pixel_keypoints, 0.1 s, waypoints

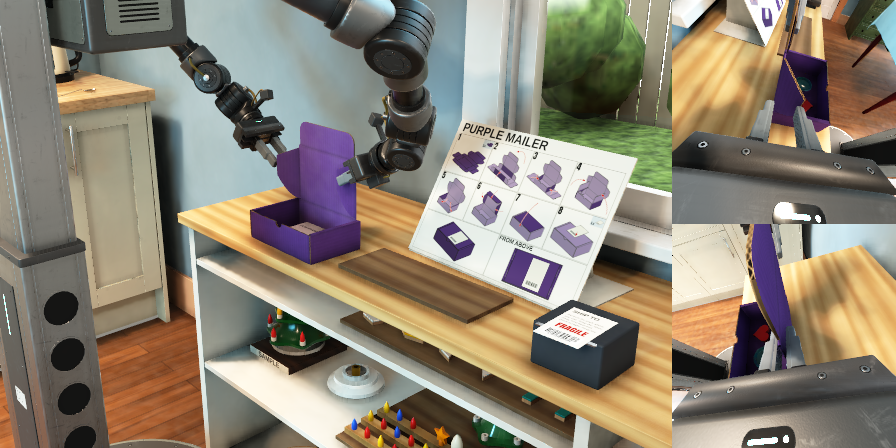R 20 -96 1687, -57 26 78, 75 -24 62, 8. L -130 -150 1838, 56 71 -42, -75 23 -62, 29. Base. Camera 634, -1 -94 -34

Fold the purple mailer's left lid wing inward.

R543405500505433502511431499 L421354494436409490460402497 B500500501
